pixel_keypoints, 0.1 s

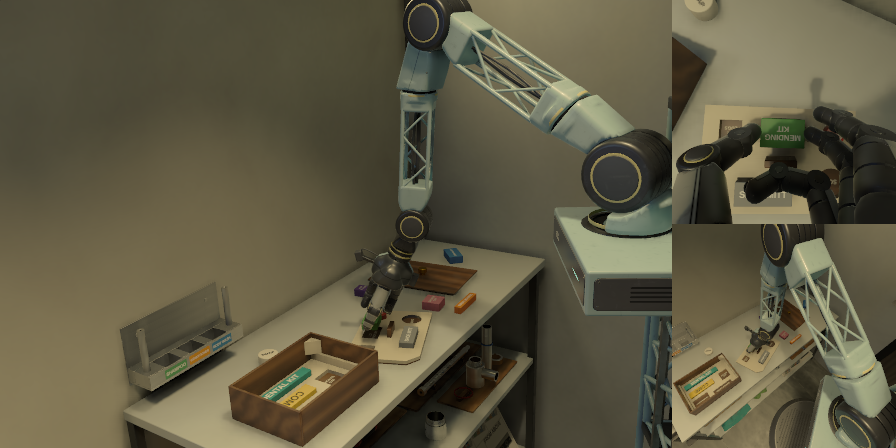R 94 228 1778, -34 85 41, 26 -34 91, 57, tips 0 -43 176, 30 46 178, 0 38 178, -30 -25 119. Camera 838, -6 -95 -31

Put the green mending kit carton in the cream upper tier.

R553579502533644506539627498t500505499i500500500m500495499r500500501
